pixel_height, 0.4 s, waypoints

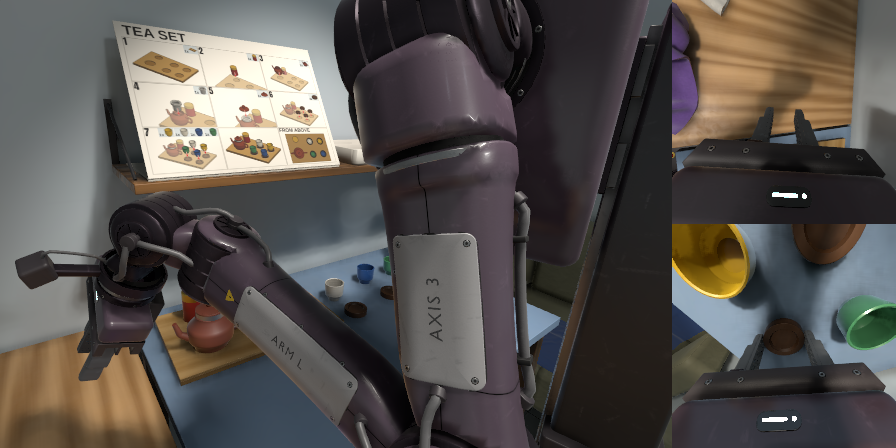R 276 484 1117, -3 99 17, -97 1 -23, 57. L -289 312 383, -51 86 7, -50 -36 79, 30. Base. Camera 502, 1 31 95, 100 -5 0

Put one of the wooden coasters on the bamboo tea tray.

R413257036500500500494 L090356190500500500500 B500500500
